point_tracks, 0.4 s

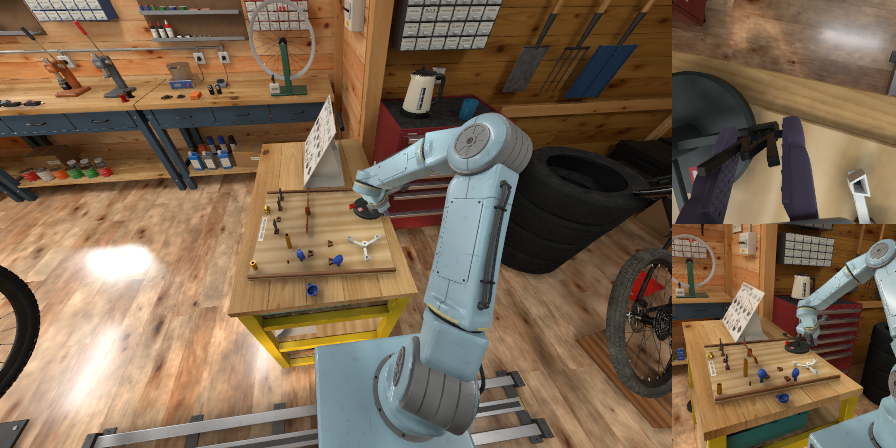R 182 -43 823, 43 40 81, 49 64 -59, 31. Base. Camera 661, 0 -67 -74
0: (375.0, 194.7, 0.726)
1: (380.2, 207.0, 0.838)
2: (388.8, 215.5, 0.808)
base: (0.000, 0.000, 0.000)

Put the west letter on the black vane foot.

0: (374.9, 194.7, 0.726)
1: (378.9, 205.8, 0.842)
2: (390.1, 216.8, 0.803)
